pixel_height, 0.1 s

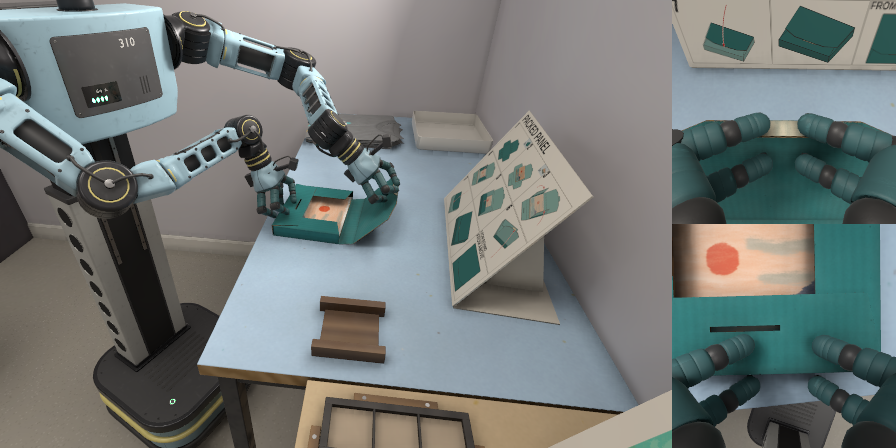R -112 512 815, 41 91 -9, -21 0 -98, 39, tips 19 -28 112, 19 27 112, -19 27 111, -19 -27 112. L 151 445 794, 74 66 -14, -19 0 -98, 18, tips 19 17 109, 19 -17 109, -19 -16 109, -19 17 109. Base. Camera 532, 1 56 83, 100 -3 0

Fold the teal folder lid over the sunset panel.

R285213015500500501503t499499501i500502502m500500500r500499500 L394195086500500500501t500500500i500499501m500500500r500500500 B500500500
